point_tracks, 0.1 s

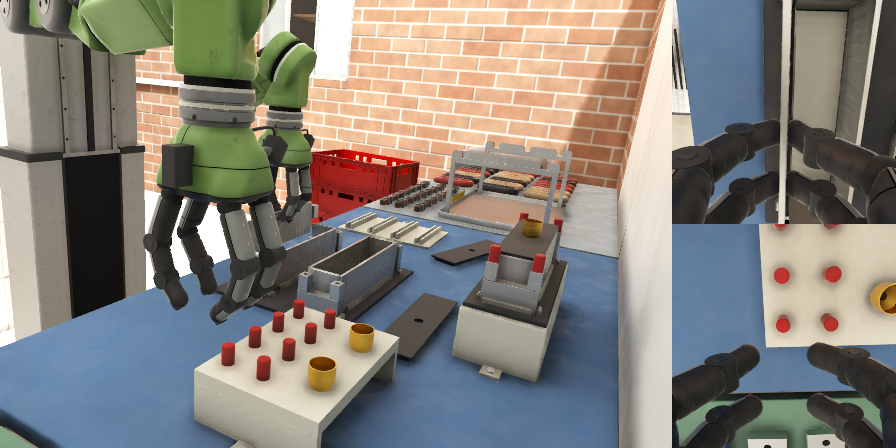R -108 61 448, -8 96 26, 87 20 -44, 28, tips 18 -22 146, 18 22 147, -18 22 147, -18 -23 147. L -96 -13 867, -8 96 27, 87 20 -44, 0, tips 19 6 146, 18 -7 146, -18 -7 146, -18 6 146. Base. Camera 325, 8 -96 -27
0: (215.8, 157.5, 0.417)
1: (192.6, 285.2, 0.459)
2: (234.3, 299.1, 0.438)
3: (0.018, -0.022, 0.146)
4: (0.018, 0.022, 0.147)
5: (-0.018, 0.022, 0.147)
6: (-0.018, -0.023, 0.147)
10: (282.6, 145.7, 0.834)
11: (283.7, 216.8, 0.862)
12: (274.1, 214.6, 0.871)
13: (0.019, 0.006, 0.146)
14: (0.018, -0.007, 0.146)
15: (-0.018, -0.007, 0.146)
16: (-0.018, 0.006, 0.146)
base: (0.000, 0.000, 0.000)

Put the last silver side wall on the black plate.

0: (215.8, 157.6, 0.417)
1: (192.6, 285.3, 0.459)
2: (234.3, 299.3, 0.438)
4: (0.018, 0.022, 0.146)
6: (-0.018, -0.022, 0.147)
10: (284.2, 146.6, 0.834)
11: (285.3, 217.7, 0.861)
12: (275.7, 215.5, 0.870)
13: (0.019, -0.019, 0.130)
14: (0.018, 0.029, 0.121)
15: (-0.018, 0.028, 0.122)
16: (-0.018, -0.029, 0.122)
